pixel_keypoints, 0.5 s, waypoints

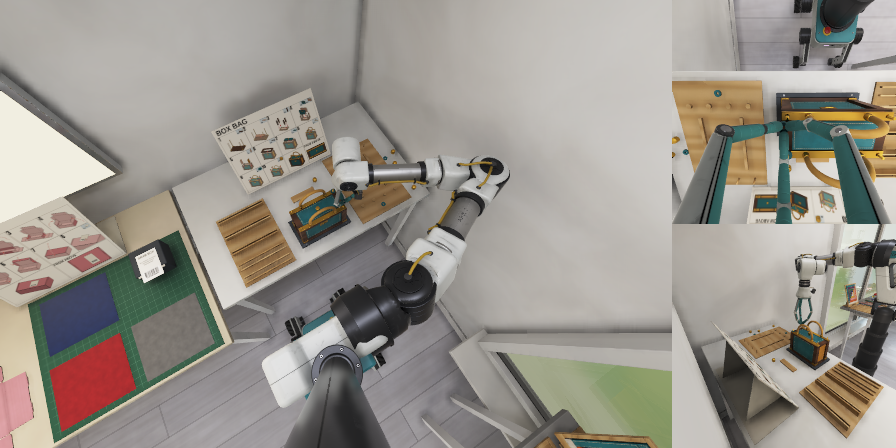R 28 -88 1063, 0 35 93, -100 0 0, 6, tips 0 -9 199, 8 4 198, -8 5 199. Base. Camera 1129, 0 -36 -93

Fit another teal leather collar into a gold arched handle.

R507446501508468501504468501t500506498i492496497m508496498 B499500500
